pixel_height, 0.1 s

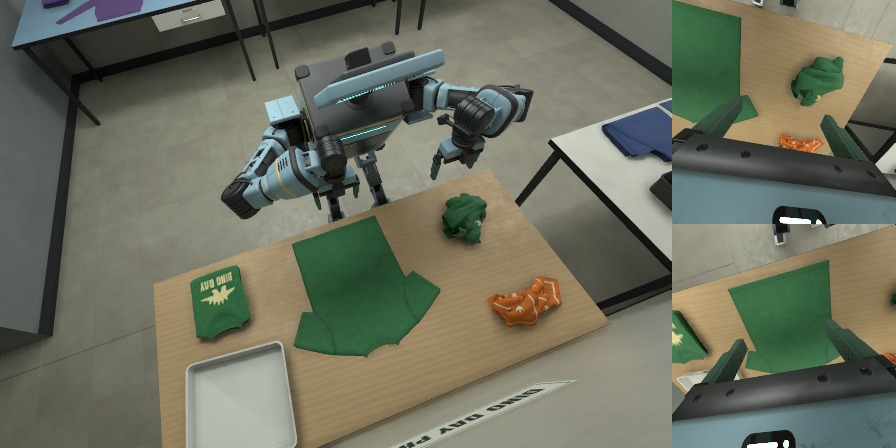R -54 806 539, 0 100 0, 95 0 32, 110. L 296 757 598, 0 100 0, 95 0 32, 110. Base. Camera 1131, -6 87 49, 100 7 0

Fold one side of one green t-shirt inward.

R336199325 L451169374 B522467503
